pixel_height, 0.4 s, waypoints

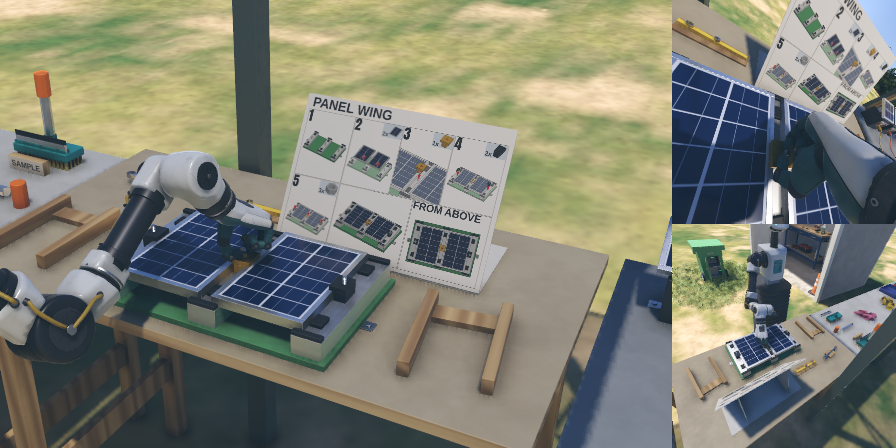R -145 743 1272, 1 100 0, 75 0 66, 2, tips 18 34 105, 18 59 106, 6 44 73, -10 40 65, -21 39 58. Base. Camera 811, 1 47 88, 100 -2 0

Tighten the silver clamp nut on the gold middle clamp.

R243260064500532501498t502516491i503484491m500500496r500500496l501501496 B500500500
